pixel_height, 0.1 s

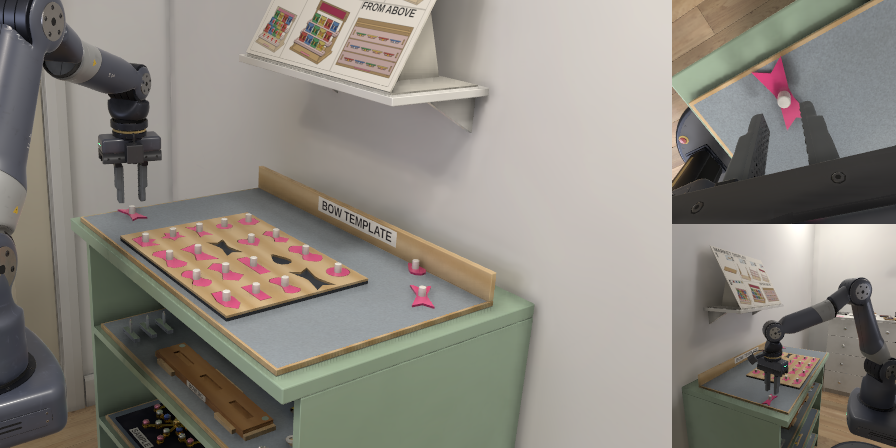R -376 513 1544, -1 100 2, 90 0 44, 30. Base. Camera 568, 2 34 94, 100 -5 0

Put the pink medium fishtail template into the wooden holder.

R130195050498498499500 B500500500
